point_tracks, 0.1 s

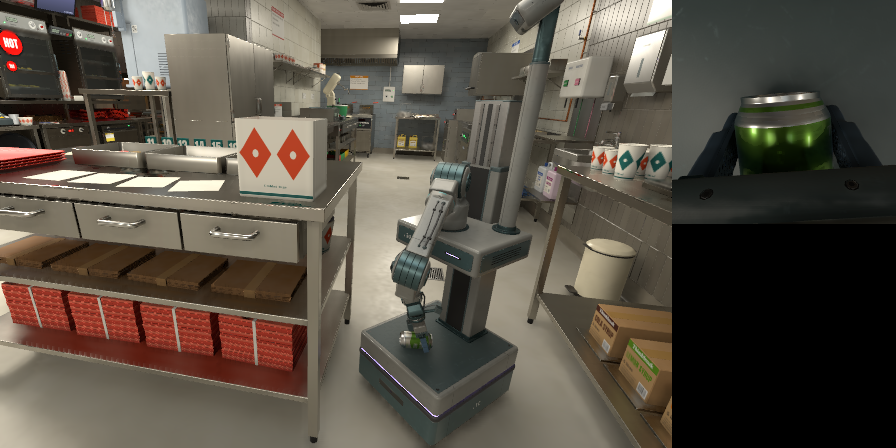R 353 476 1374, 30 90 30, -7 34 -94, 65. Camera 1171, 2 -94 -34
0: (416.4, 317.4, 1.337)
1: (421.5, 335.1, 1.414)
2: (425.2, 349.2, 1.334)

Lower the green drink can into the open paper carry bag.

0: (416.4, 317.4, 1.337)
1: (421.6, 335.4, 1.412)
2: (425.1, 349.0, 1.335)
